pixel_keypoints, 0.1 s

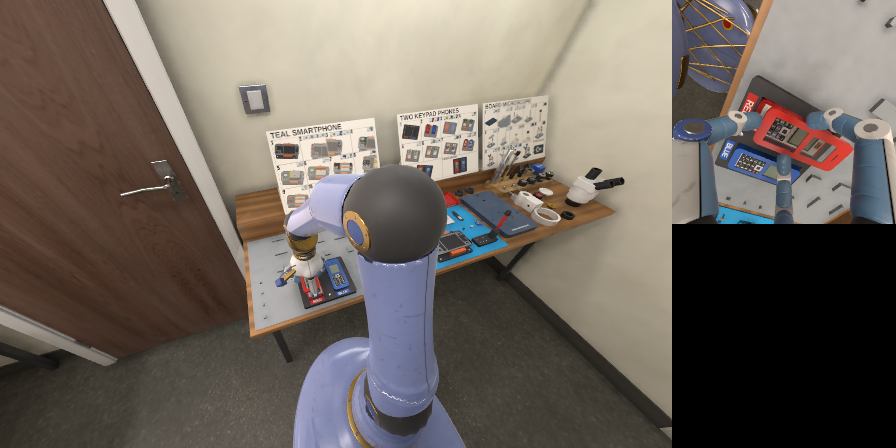R -80 181 690, 0 71 70, -34 -66 67, 55, tips 0 -35 140, 31 18 139, -31 18 139. Base. Camera 648, 0 -72 -69

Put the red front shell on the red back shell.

R473557505479603511474579497t500503499i494498498m507497498
